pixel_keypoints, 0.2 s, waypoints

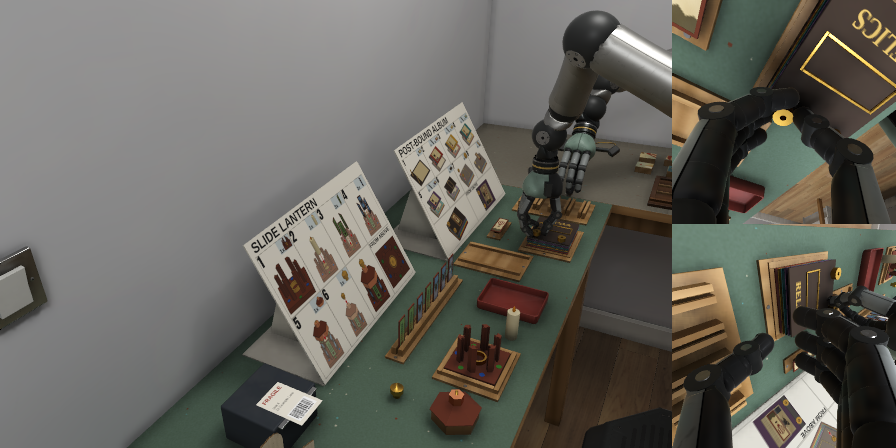R 616 -97 1566, -32 93 -19, -38 -31 -87, 18, tips 0 -18 145, 23 16 147, 0 17 146, -23 16 146. L 497 9 1467, 1 92 38, 100 1 -7, 17, tips 0 17 149, 23 2 139, 0 -18 149, -23 -22 147. Base. Camera 785, -5 -88 -47

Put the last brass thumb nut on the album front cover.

R742382500731447500731440500t500500500m500499500r500500500 L706435499705505498693503501t500499499i500500500m500501500r500500500 B500500500
